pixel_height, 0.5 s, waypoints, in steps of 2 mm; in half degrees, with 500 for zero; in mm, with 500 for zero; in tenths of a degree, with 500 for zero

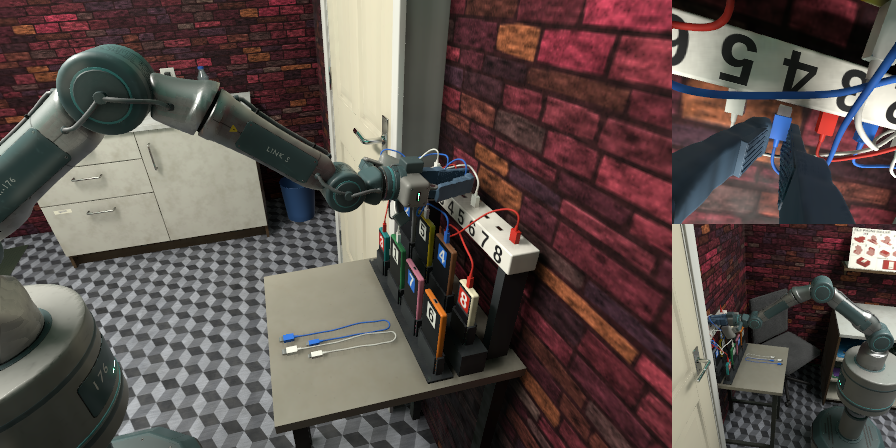R 230 327 684, 96 10 26, -26 -3 97, 14. Base. Camera 1360, -3 52 85, 100 6 0

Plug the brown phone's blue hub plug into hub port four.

R462180513500497499486 B500500500
